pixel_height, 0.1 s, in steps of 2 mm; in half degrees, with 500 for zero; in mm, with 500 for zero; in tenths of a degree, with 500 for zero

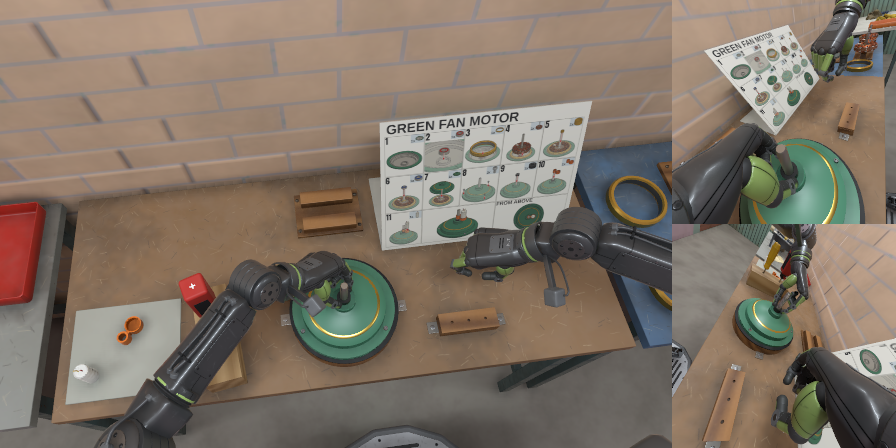R 263 883 345, 0 100 -1, -97 0 23, 7, tips 18 31 106, 18 63 108, 7 43 74, -9 40 66, -21 39 60. L 11 910 318, 37 91 -19, -55 5 -83, 12, tips 16 -27 124, 15 -62 125, 7 -45 63, -10 -43 56, -22 -42 51. Base. Camera 1799, 0 89 46, 100 0 0

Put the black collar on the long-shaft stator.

R475274458500500500501t500500500i500501500m500500500r500500499l499500500 L342293444500500500488t500492498i501507498m500500500r500500500l500501500 B500500500
